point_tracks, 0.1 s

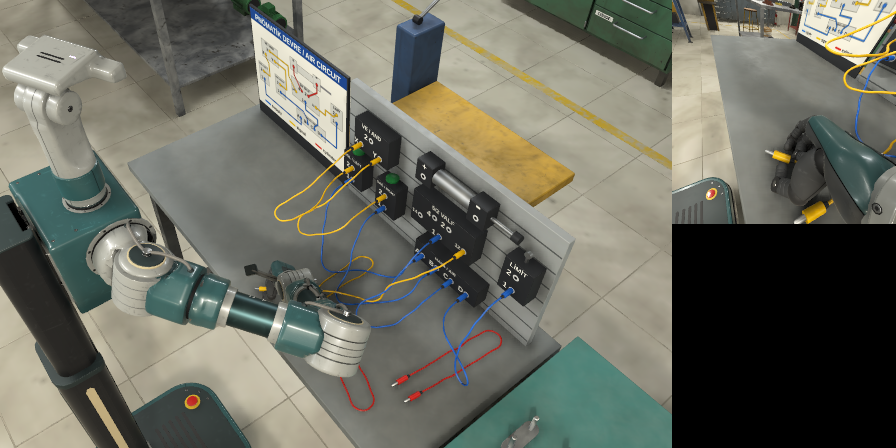R -174 167 1575, -44 58 69, 10 -73 68, 10, tips 17 29 106, 18 65 108, 6 44 74, -10 40 66, -21 39 60. Base. Camera 1277, 0 -67 -74
0: (283.5, 264.3, 1.492)
1: (263.9, 294.9, 1.565)
2: (266.1, 285.2, 1.585)
3: (0.017, 0.029, 0.106)
4: (0.018, 0.065, 0.108)
5: (0.006, 0.044, 0.074)
6: (-0.010, 0.040, 0.066)
7: (-0.021, 0.039, 0.060)
base: (0.000, 0.000, 0.000)

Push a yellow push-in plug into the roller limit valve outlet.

0: (283.4, 264.5, 1.493)
1: (264.0, 294.4, 1.566)
2: (265.8, 286.3, 1.584)
3: (0.017, 0.033, 0.106)
4: (0.018, 0.061, 0.108)
5: (0.006, 0.044, 0.075)
7: (-0.021, 0.040, 0.059)
